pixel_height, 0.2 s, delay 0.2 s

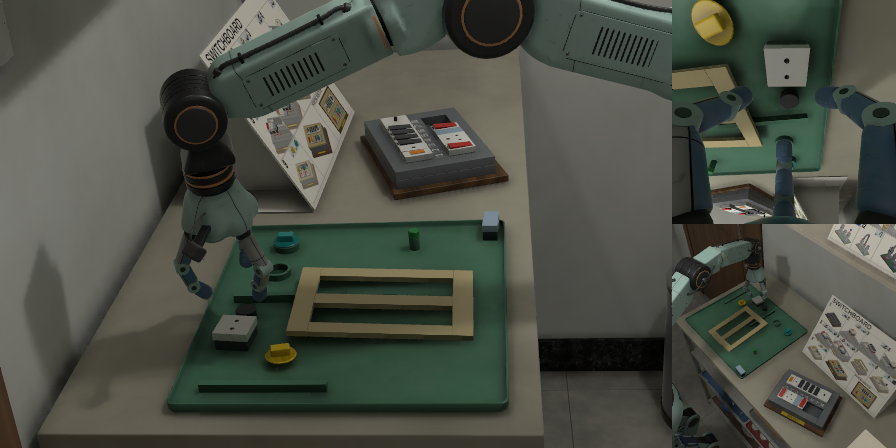R -191 685 1241, 5 98 17, -72 -8 69, 65, tips 0 -41 147, 35 20 146, -35 21 147. Base. Camera 770, -4 45 89, 100 9 0

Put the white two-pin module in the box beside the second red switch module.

R234290071499498500501i500500500m500500500 B500500500
